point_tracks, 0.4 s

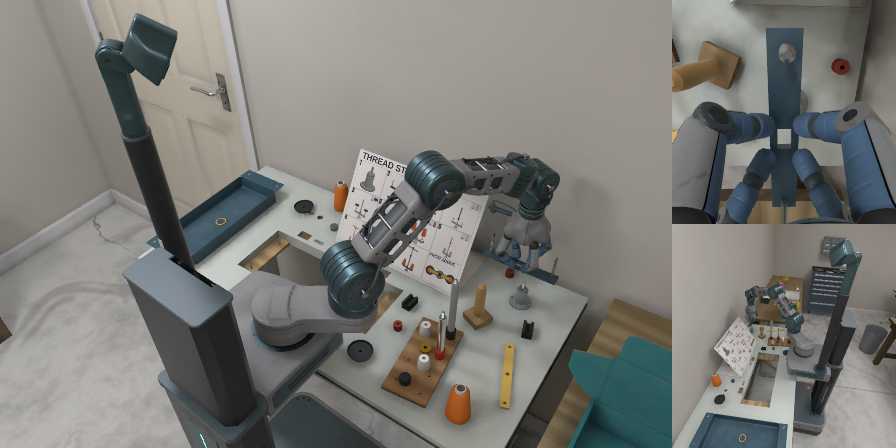R 472 94 1459, 6 76 65, 99 -13 6, 30, tips 0 -24 156, 25 0 156, 0 25 156, -24 0 156. Base. Camera 1206, -7 -76 -65
0: (527.3, 224.3, 1.381)
1: (510.4, 261.3, 1.457)
2: (529.5, 258.6, 1.460)
3: (0.000, -0.024, 0.156)
4: (0.025, 0.000, 0.156)
5: (0.000, 0.025, 0.156)
6: (-0.024, 0.000, 0.156)
base: (0.000, 0.000, 0.000)

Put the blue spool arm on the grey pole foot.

0: (530.6, 239.7, 1.413)
1: (517.1, 274.6, 1.490)
2: (530.3, 272.6, 1.492)
3: (0.000, 0.004, 0.139)
4: (-0.016, 0.000, 0.127)
5: (0.000, -0.016, 0.127)
6: (0.016, 0.000, 0.127)
